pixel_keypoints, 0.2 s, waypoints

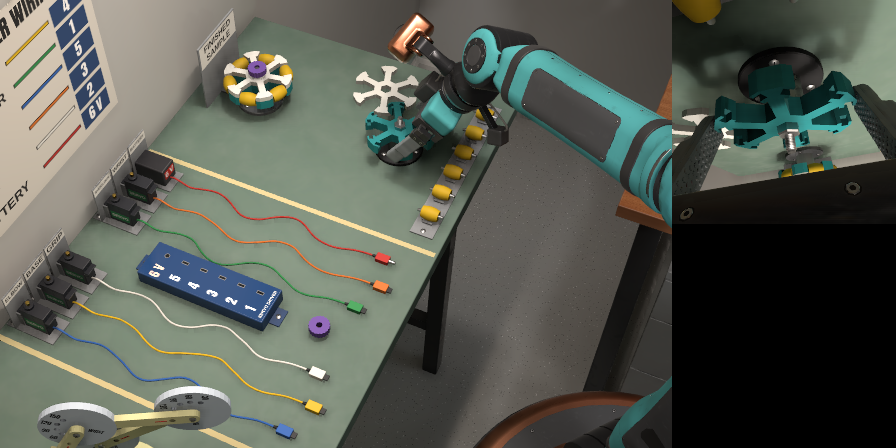R 114 -144 1538, -48 34 81, -44 71 -56, 102. Camera 1164, -2 -62 -78

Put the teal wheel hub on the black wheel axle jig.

R618306500590318501556401499
